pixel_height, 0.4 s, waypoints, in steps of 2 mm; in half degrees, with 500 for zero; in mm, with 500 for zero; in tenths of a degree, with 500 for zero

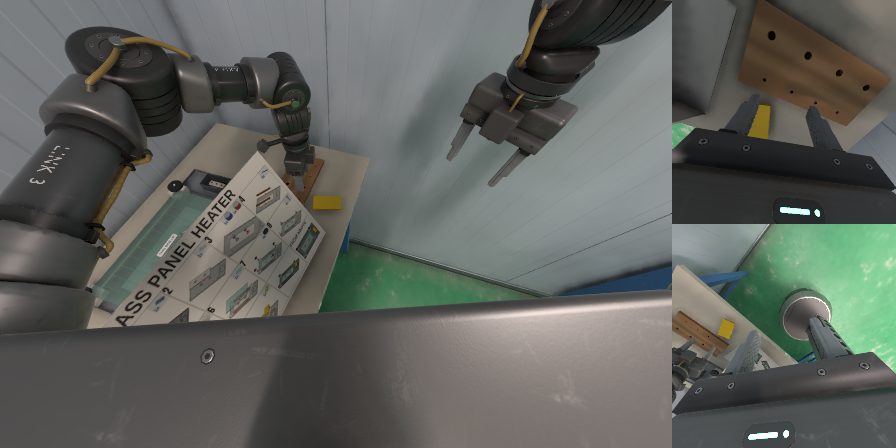R 235 281 276, 0 100 0, 68 0 -74, 70. L -103 528 463, 0 100 0, 11 0 99, 66. Base. Camera 1454, 0 87 49, 100 0 0

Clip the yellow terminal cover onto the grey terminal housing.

R473164586 L321190456500491500500 B500500500
